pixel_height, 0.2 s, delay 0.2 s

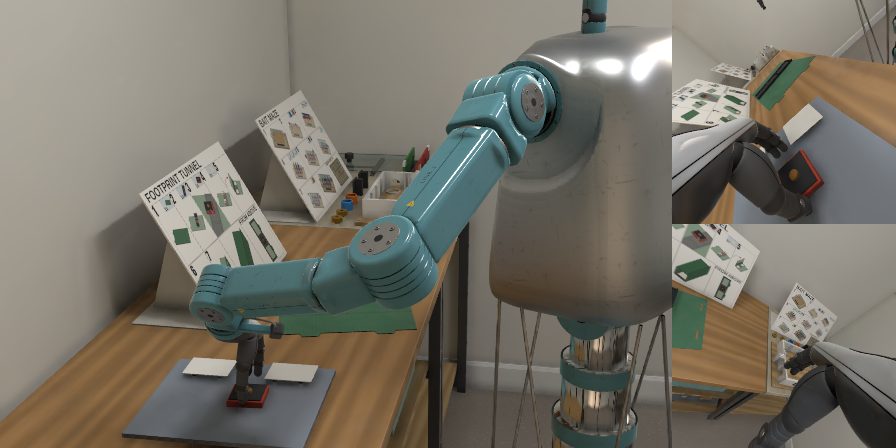R 332 481 1961, 0 100 0, -72 0 69, 96, tips 15 -12 123, 21 106 124, 4 106 125. L -157 693 1306, -3 100 2, -13 2 -99, 70, tips 15 -5 124, 21 -89 126, 4 -89 126. Base. Camera 733, -1 32 95, 100 3 0

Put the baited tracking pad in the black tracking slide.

L248389024500500500499t500500500i500500500m500500500 B500500500
